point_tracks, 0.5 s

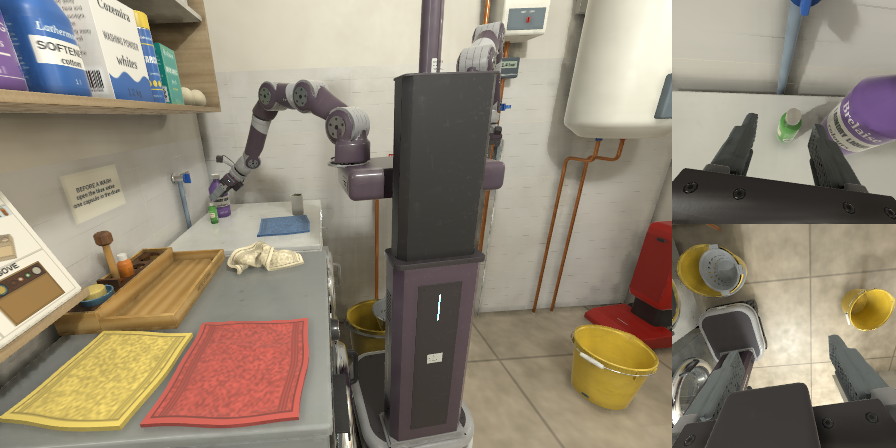R 619 -259 1257, 4 94 34, 99 -9 12, 94. L -494 -120 1249, -73 62 30, 11 -33 94, 56. Base. Camera 416, -4 -94 -34
0: (486.4, 131.4, 1.216)
1: (470.0, 162.1, 1.250)
2: (495.3, 160.4, 1.264)
10: (234.5, 175.1, 1.213)
11: (220.8, 192.1, 1.285)
12: (212.0, 196.5, 1.214)
base: (0.000, 0.000, 0.000)

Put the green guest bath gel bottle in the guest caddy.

0: (486.4, 131.4, 1.216)
1: (470.0, 162.1, 1.250)
2: (495.4, 160.4, 1.263)
10: (235.0, 174.2, 1.220)
11: (222.0, 191.1, 1.295)
12: (212.9, 195.5, 1.224)
